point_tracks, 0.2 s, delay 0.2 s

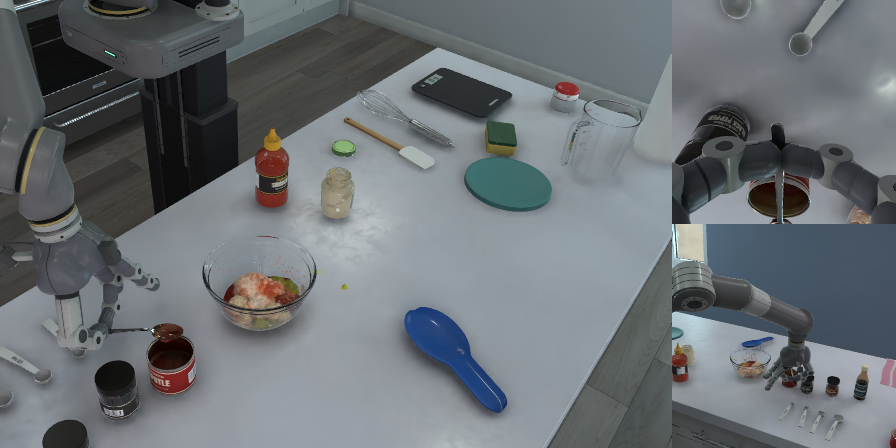R -329 150 972, 14 82 56, 15 -58 80, 0, tips 0 -14 158, 30 100 174, 0 7 159, -30 105 172. Camera 831, 7 -77 -63
0: (74.1, 262.6, 0.904)
1: (101.2, 333.5, 0.964)
2: (107.2, 323.7, 0.980)
3: (0.000, -0.014, 0.158)
4: (0.030, 0.100, 0.174)
5: (0.000, 0.007, 0.159)
6: (-0.030, 0.105, 0.172)

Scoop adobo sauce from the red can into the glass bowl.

0: (122.7, 209.6, 0.934)
1: (141.7, 280.0, 0.998)
2: (146.2, 270.9, 1.014)
3: (0.000, -0.012, 0.156)
5: (0.000, 0.003, 0.157)
6: (-0.030, 0.111, 0.168)
